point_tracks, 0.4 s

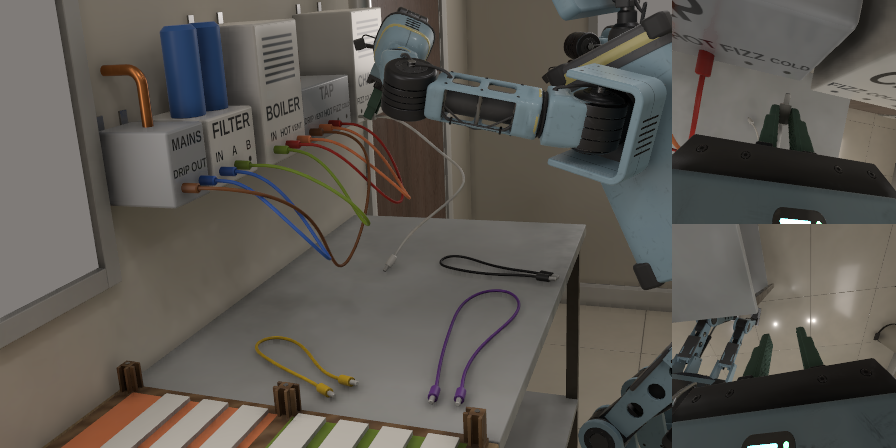R 632 -247 2063, 7 96 27, 28 -28 92, 35. L 80 -254 1819, -36 83 43, 39 -29 87, 15. Base. Camera 613, -7 -96 -28
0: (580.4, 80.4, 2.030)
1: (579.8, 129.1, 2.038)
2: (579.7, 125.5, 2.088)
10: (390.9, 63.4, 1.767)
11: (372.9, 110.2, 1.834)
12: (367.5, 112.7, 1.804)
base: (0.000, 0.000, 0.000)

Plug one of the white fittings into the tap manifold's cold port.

10: (379.9, 62.4, 1.769)
11: (361.6, 110.1, 1.829)
12: (358.5, 111.6, 1.811)
